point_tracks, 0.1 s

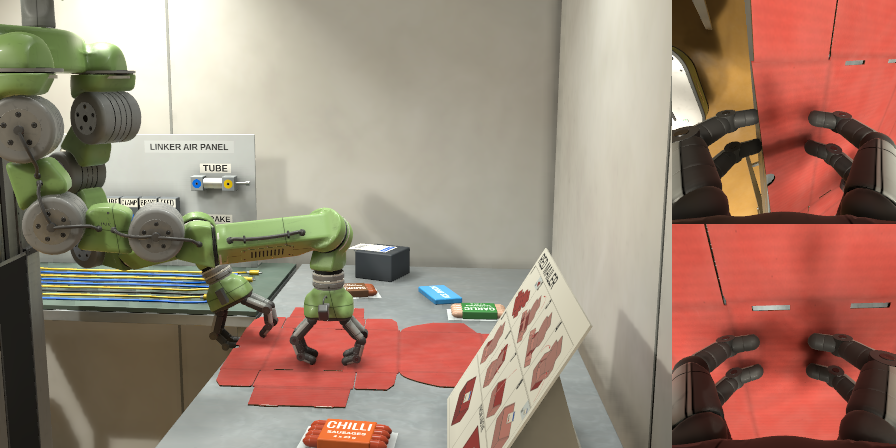R -12 263 1569, 2 98 18, -100 0 9, 47, tips 18 -31 131, 18 32 130, -18 32 130, -18 -31 130. L -170 244 1720, 46 88 10, 88 -44 -20, 47, tips 18 31 130, 18 -31 131, -18 -32 131, -18 31 131. Base. Camera 531, -1 -98 -17
0: (327.8, 300.6, 1.548)
1: (346.6, 362.1, 1.566)
2: (311.3, 361.5, 1.572)
3: (0.018, -0.031, 0.131)
4: (0.018, 0.032, 0.130)
5: (-0.018, 0.032, 0.130)
6: (-0.018, -0.031, 0.130)
10: (226.2, 289.9, 1.709)
11: (267.2, 333.8, 1.714)
12: (239.6, 346.9, 1.727)
13: (0.018, 0.031, 0.130)
14: (0.018, -0.031, 0.131)
15: (-0.018, -0.032, 0.131)
16: (-0.018, 0.031, 0.131)
base: (0.000, 0.000, 0.000)

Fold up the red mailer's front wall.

0: (327.2, 311.4, 1.552)
1: (345.4, 372.8, 1.570)
2: (310.2, 372.0, 1.576)
3: (0.018, -0.032, 0.132)
4: (0.018, 0.031, 0.134)
5: (-0.018, 0.031, 0.135)
6: (-0.018, -0.033, 0.133)
10: (227.9, 290.6, 1.709)
11: (268.8, 334.6, 1.714)
12: (241.2, 347.6, 1.727)
15: (-0.018, -0.031, 0.131)
